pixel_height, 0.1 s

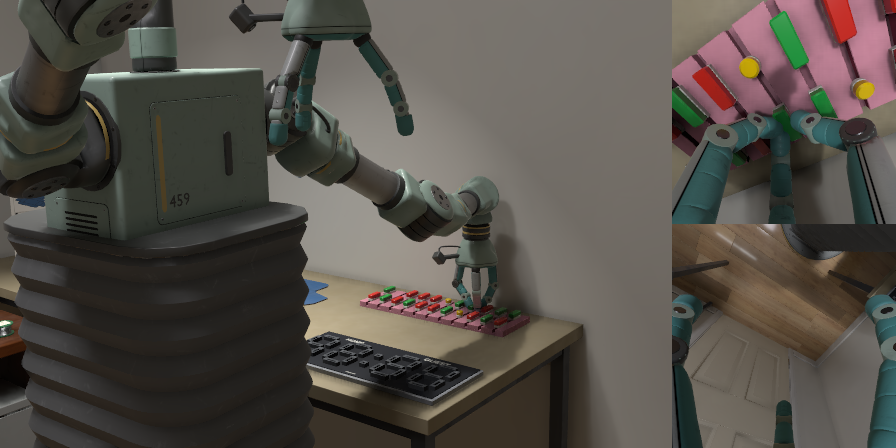R -10 83 912, 0 100 0, 61 0 79, 142, tips 0 -82 147, 71 41 147, -71 41 147. L 288 562 1766, 0 100 0, -76 0 65, 5, tips 0 15 145, 5 -7 143, -5 -7 144. Base. Camera 590, -1 21 98, 100 3 0

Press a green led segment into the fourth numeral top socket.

R329123507 L475297042500500500541t500464472i465525458m535525456 B500500500
